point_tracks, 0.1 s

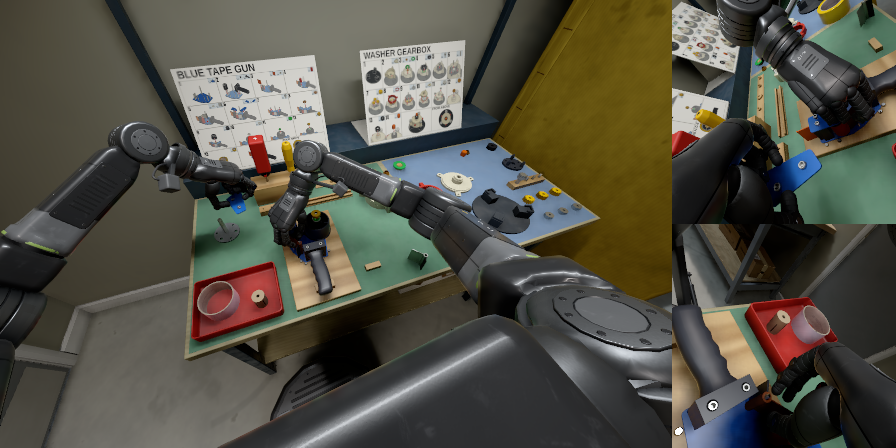R -111 39 616, 0 63 78, -65 59 -48, 16, tips 15 31 125, 24 62 125, 6 63 125, -10 40 66, -21 39 60. L -250 -53 581, 0 62 78, -84 43 -34, 18, tips 17 -24 106, 17 -68 108, 6 -45 65, -10 -42 58, -22 -41 53. Base. Head -22 51. Camera 577, 0 -63 -78
0: (286.4, 207.0, 0.522)
1: (298.5, 233.2, 0.624)
2: (288.6, 241.7, 0.607)
3: (0.015, 0.031, 0.125)
4: (0.024, 0.062, 0.125)
5: (0.006, 0.063, 0.125)
6: (-0.010, 0.040, 0.066)
7: (-0.021, 0.039, 0.060)
10: (217.9, 162.9, 0.488)
11: (229.2, 205.0, 0.575)
12: (243.8, 199.2, 0.588)
13: (0.017, -0.024, 0.106)
14: (0.017, -0.068, 0.108)
15: (0.006, -0.045, 0.065)
16: (-0.010, -0.042, 0.058)
17: (-0.022, -0.041, 0.053)
base: (0.000, 0.000, 0.000)
head: (-0.388, 0.885)

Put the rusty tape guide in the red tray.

0: (286.7, 209.2, 0.528)
1: (298.7, 234.8, 0.630)
2: (288.9, 243.1, 0.613)
3: (0.015, 0.031, 0.124)
10: (217.9, 162.8, 0.488)
11: (229.9, 204.7, 0.575)
12: (243.1, 199.4, 0.587)
13: (0.017, -0.025, 0.105)
14: (0.018, -0.063, 0.106)
16: (-0.010, -0.041, 0.059)
17: (-0.021, -0.041, 0.053)
